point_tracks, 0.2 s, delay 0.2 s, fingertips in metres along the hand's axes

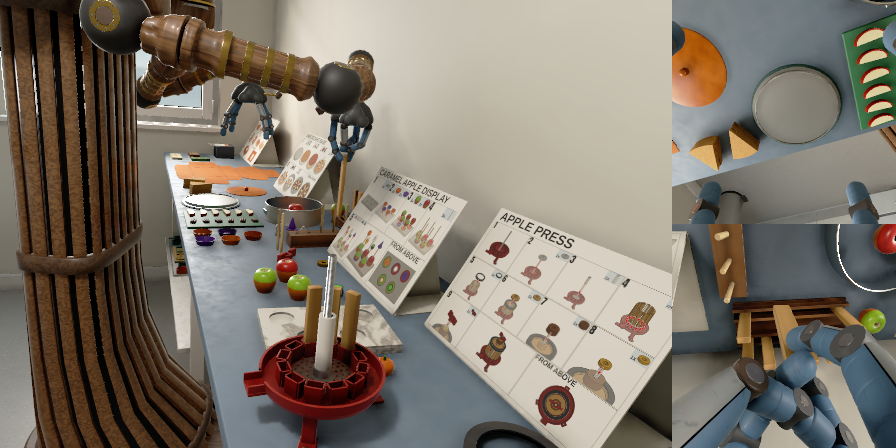R 32 -213 1493, -14 90 41, 40 -33 85, 0, tips 0 34 120, 18 -2 180, -2 18 180, 18 0 147. L -335 -354 1796, -9 96 28, 72 25 -65, 195, tips 0 110 179, 110 0 179, 0 -110 179, -110 0 179. Base. Camera 479, 9 -96 -28
0: (350.9, 118.4, 1.444)
1: (344.0, 156.6, 1.484)
2: (346.4, 155.3, 1.501)
3 thumb: (0.000, 0.034, 0.120)
4 index: (0.018, -0.002, 0.180)
5 middle: (-0.002, 0.018, 0.180)
6 ring: (0.018, 0.000, 0.147)
10: (248.4, 98.1, 1.763)
11: (264.8, 134.2, 1.726)
12: (231.0, 127.1, 1.866)
13 thumb: (0.000, 0.110, 0.179)
14 index: (0.110, 0.000, 0.179)
15 middle: (0.000, -0.110, 0.179)
16 ring: (-0.110, 0.000, 0.179)
base: (0.000, 0.000, 0.000)

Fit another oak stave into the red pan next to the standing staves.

0: (351.5, 118.4, 1.346)
1: (343.8, 159.3, 1.385)
2: (346.4, 158.0, 1.402)
4 index: (0.013, 0.001, 0.179)
5 middle: (0.000, 0.013, 0.179)
6 ring: (0.018, 0.000, 0.146)
10: (248.4, 98.2, 1.763)
11: (264.7, 134.2, 1.727)
12: (231.0, 127.1, 1.866)
